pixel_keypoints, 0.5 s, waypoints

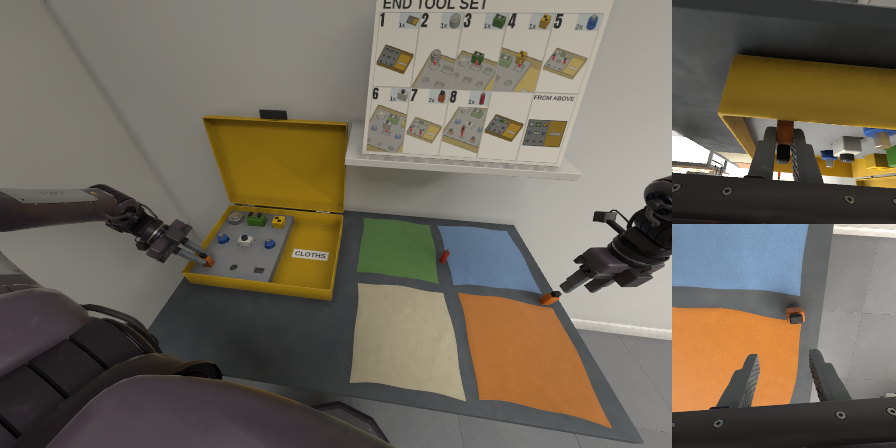R 570 146 523, 0 70 71, 100 -1 1, 50. L -391 100 661, 70 57 43, 13 -70 70, 15. Base. Head 22 45. Camera 608, 0 -71 -71

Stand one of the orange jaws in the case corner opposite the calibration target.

R788546500 L328520513372547508366558517 B500500500
